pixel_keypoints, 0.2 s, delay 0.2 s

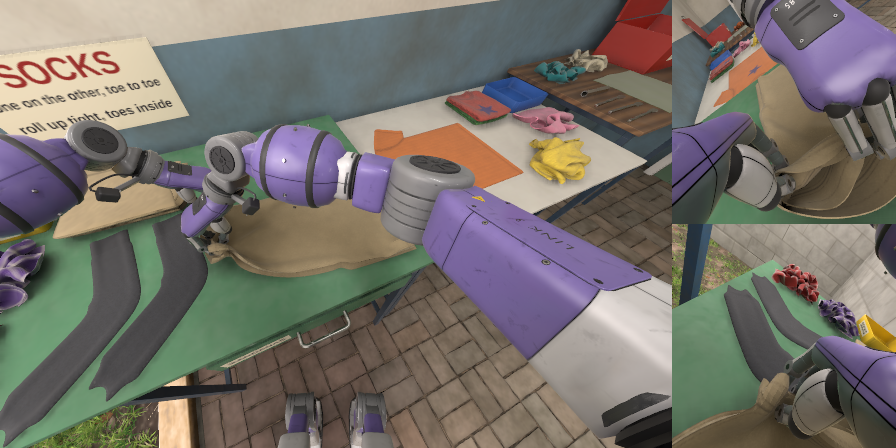R -250 45 489, 0 57 82, -93 30 -21, 0, tips 14 45 121, 27 56 124, 5 60 126, -12 55 123. L -297 -37 546, 0 58 82, -92 32 -23, 0, tips 19 -49 121, 20 -61 126, 4 -54 124, -13 -50 122. Base. Head 0 55. Camera 1310, 0 -57 -82

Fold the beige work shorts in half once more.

R356477498391526500378531497t506529483i492483491m500487494r500498499 L351419496374477498382473498t501475485i500527488m501508496r500499500 B500500500
